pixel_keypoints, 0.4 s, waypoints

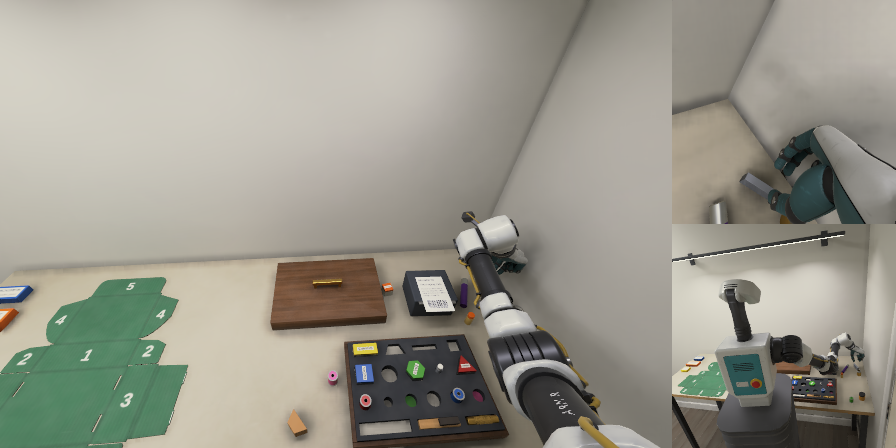R 468 139 817, -1 78 62, 90 -26 34, 24, tips 15 27 124, 23 66 125, 6 66 126, -10 40 66, -21 39 60. Base. Camera 706, 0 -77 -63

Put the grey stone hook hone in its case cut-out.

R668533523645581521657572524t500500500r500500500l500500500 B500500500
